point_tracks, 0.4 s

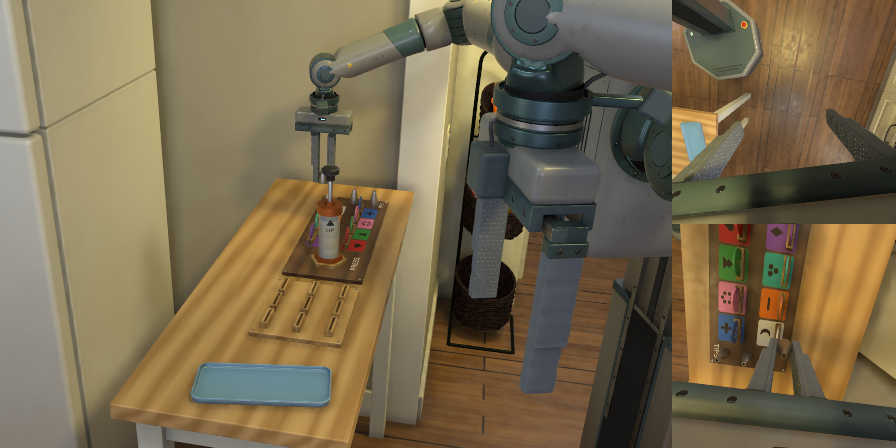R -31 -113 1777, -2 91 41, -98 -10 16, 21. L 144 85 614, -3 90 43, 11 43 -90, 128. Base. Camera 1548, 3 -91 -42
0: (322.9, 128.3, 1.727)
1: (330.3, 176.9, 1.773)
2: (313.8, 175.3, 1.780)
10: (527.1, 192.2, 0.563)
11: (539.5, 379.3, 0.547)
12: (481.2, 280.7, 0.680)
base: (0.000, 0.000, 0.000)

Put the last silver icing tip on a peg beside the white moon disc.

0: (334.5, 140.0, 1.799)
1: (337.3, 185.8, 1.848)
2: (329.5, 185.1, 1.851)
10: (526.4, 191.9, 0.563)
11: (538.8, 379.0, 0.547)
12: (480.7, 280.6, 0.680)
